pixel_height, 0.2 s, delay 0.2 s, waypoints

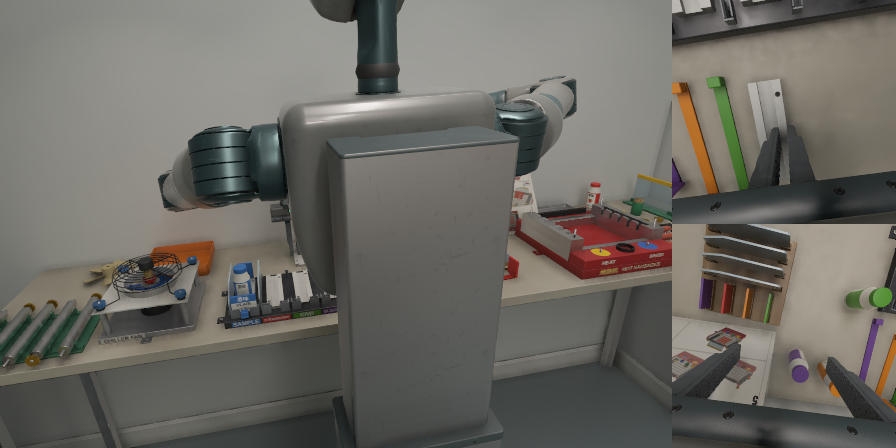R 258 432 1232, 0 100 0, -98 0 -18, 128. L -169 580 1204, 0 100 0, -98 0 -17, 11. Base. Camera 601, -2 38 93, 100 6 0

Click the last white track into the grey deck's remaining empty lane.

R422198169500500500500 L300237081500501500489 B500500500
